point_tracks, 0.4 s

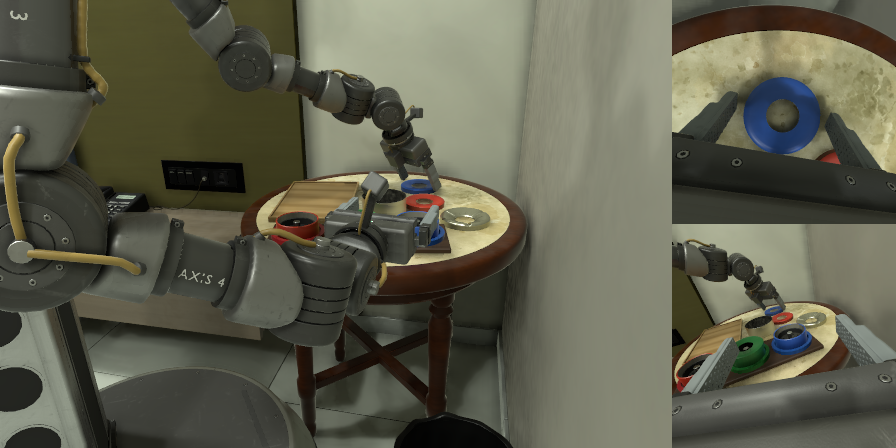R 82 -20 726, 38 -37 85, 92 12 -37, 110. L 199 -106 1194, 44 68 60, 58 29 -76, 100. Base. Camera 532, -4 -92 -38
0: (363.4, 242.3, 0.624)
1: (349.4, 204.6, 0.750)
2: (435.8, 214.0, 0.702)
10: (400.2, 139.5, 1.123)
11: (436.7, 184.3, 1.149)
12: (401.1, 173.0, 1.240)
base: (0.000, 0.000, 0.000)

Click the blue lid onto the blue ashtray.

0: (363.5, 242.4, 0.624)
1: (349.5, 204.6, 0.750)
2: (435.9, 214.0, 0.702)
10: (400.0, 142.3, 1.124)
11: (436.5, 187.0, 1.150)
12: (400.9, 175.5, 1.241)
base: (0.000, 0.000, -0.001)
